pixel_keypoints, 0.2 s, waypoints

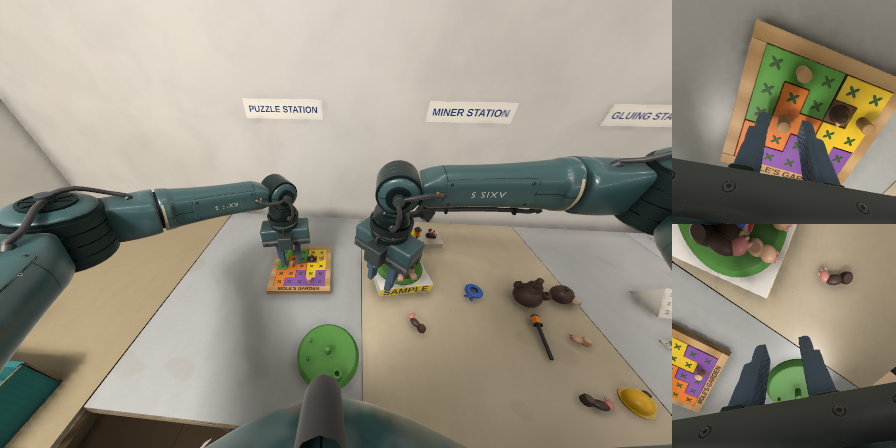R 90 110 453, 1 78 62, 70 44 -56, 30. L -120 95 601, 0 78 62, 99 -8 10, 30. Base. Camera 487, 0 -79 -62

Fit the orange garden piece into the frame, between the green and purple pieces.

R552512499 L442481444460537451440540451 B500500500
